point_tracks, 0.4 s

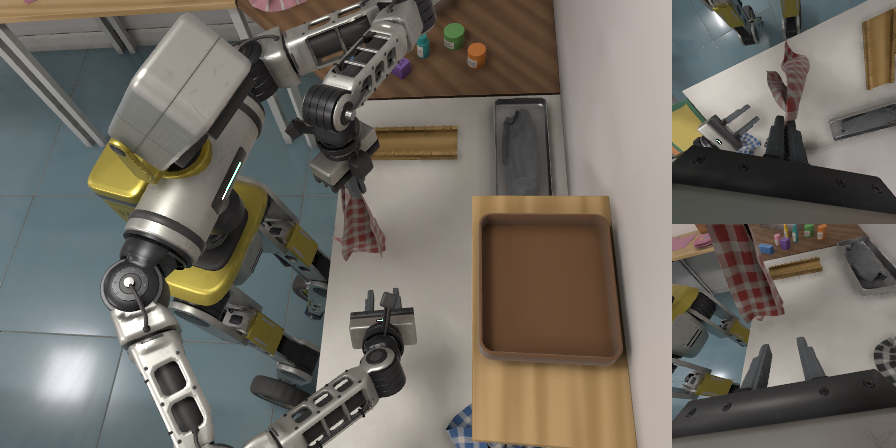R 89 136 1131, 8 -46 88, 98 -10 -14, 36. L 37 -61 1042, 23 51 83, 65 -71 26, 3. Base. Camera 1222, -17 -45 -88
0: (382.1, 335.7, 1.025)
1: (367.8, 296.9, 1.135)
2: (397.5, 294.3, 1.127)
10: (340.7, 145.1, 0.943)
11: (360.5, 183.3, 1.045)
12: (351.9, 192.7, 1.039)
base: (0.000, 0.000, 0.000)

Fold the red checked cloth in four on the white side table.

0: (379.0, 329.2, 1.043)
1: (368.6, 286.3, 1.147)
2: (394.3, 284.9, 1.139)
10: (340.6, 145.0, 0.943)
11: (360.9, 182.8, 1.045)
12: (351.4, 193.2, 1.039)
